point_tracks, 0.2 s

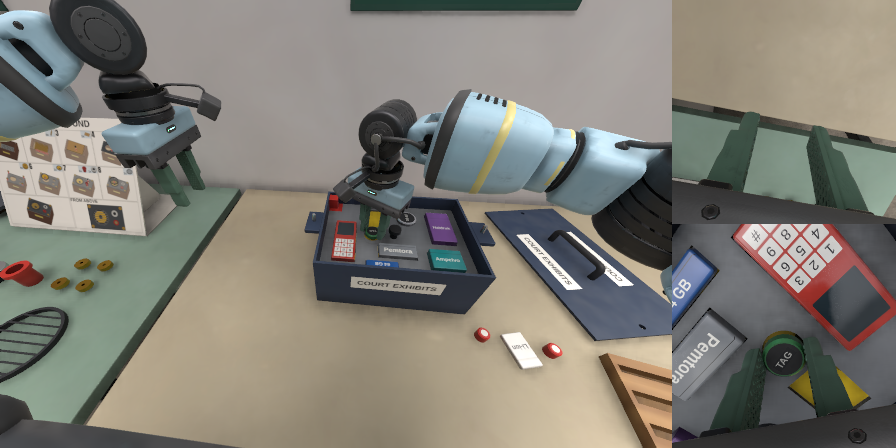R 78 11 477, 0 73 68, -78 -43 46, 30. L -254 -57 388, 0 73 68, -11 68 -72, 38. Base. Head 6 43. Camera 1304, 0 -73 -68
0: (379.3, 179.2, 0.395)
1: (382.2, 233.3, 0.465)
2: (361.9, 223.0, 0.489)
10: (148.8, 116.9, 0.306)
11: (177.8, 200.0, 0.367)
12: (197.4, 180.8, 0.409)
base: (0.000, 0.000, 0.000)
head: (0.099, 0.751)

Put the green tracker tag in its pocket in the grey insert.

0: (378.9, 181.6, 0.399)
1: (380.1, 234.1, 0.471)
2: (363.4, 225.5, 0.490)
head: (0.098, 0.751)
